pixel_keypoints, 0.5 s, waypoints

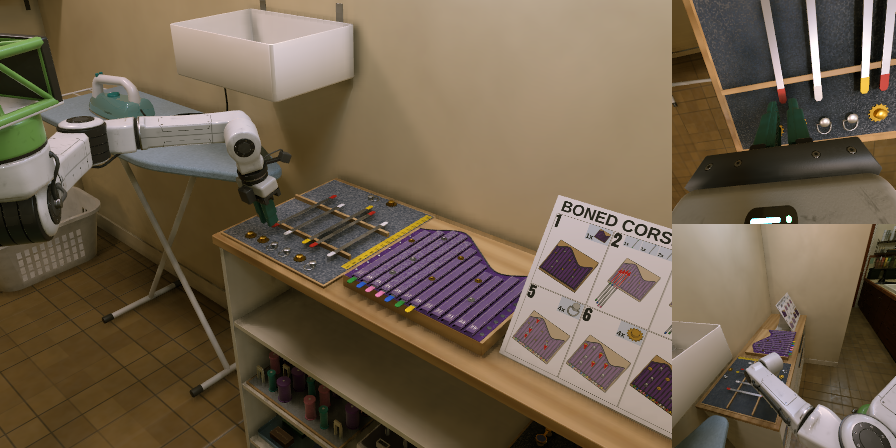R -163 -14 1499, 19 76 62, 73 31 -61, 15. Base. Camera 752, -3 -88 -48

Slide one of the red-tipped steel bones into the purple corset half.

R422443510 B500500500
